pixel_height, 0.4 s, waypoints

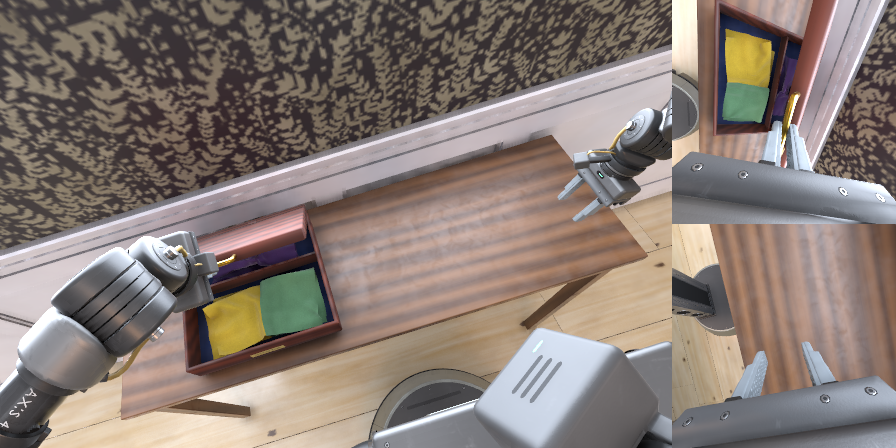R 416 748 431, -30 95 -8, -25 0 97, 49. L -310 556 248, -12 90 43, -25 -44 86, 9. Base. Camera 883, -13 86 49, 99 15 0

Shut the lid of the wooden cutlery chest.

R571204136 L216290294481501496495 B500500500
